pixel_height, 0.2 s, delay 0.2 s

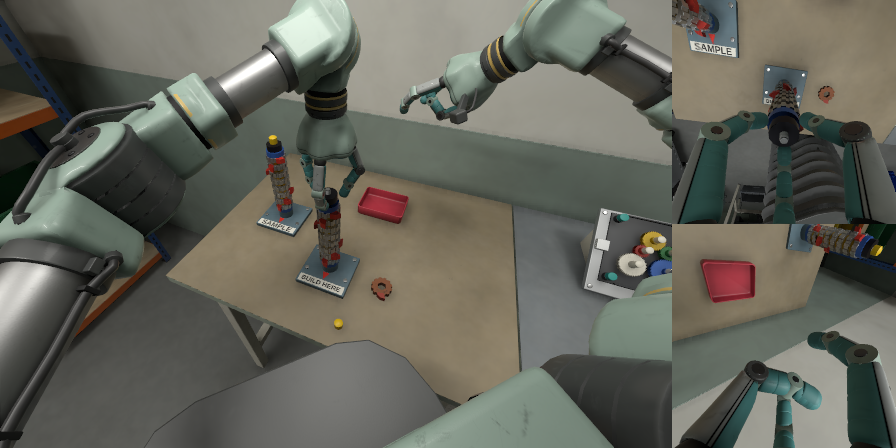R 175 238 558, -47 71 52, -47 -71 53, 55, tips 0 28 102, 34 19 147, -35 20 147. L -15 315 389, 0 100 -2, 96 1 27, 42, tips 0 29 147, 25 -15 146, -25 -14 146. Base. Head -22 45. Camera 550, 0 71 70, 100 0 0

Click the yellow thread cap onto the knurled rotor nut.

R420111312500500500501t500500499i500500500m500500500 L327192235501431501501t500500500i501500500m499500500 B500500500 E501500
